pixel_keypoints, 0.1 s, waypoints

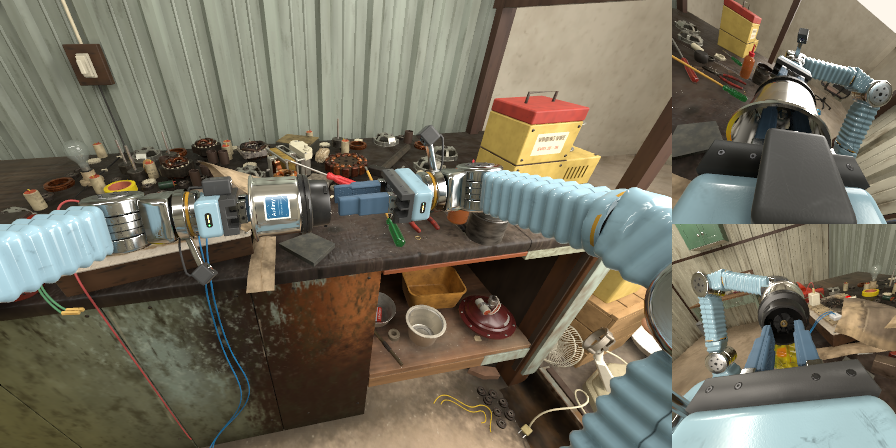R 12 -38 449, -98 11 -14, -17 -53 83, 29. L -69 -31 437, 96 -13 24, 27 27 -93, 21. Camera 417, 0 -82 -57

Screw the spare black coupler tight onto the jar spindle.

R591452490521488469512437544 L368481500454470511452464489
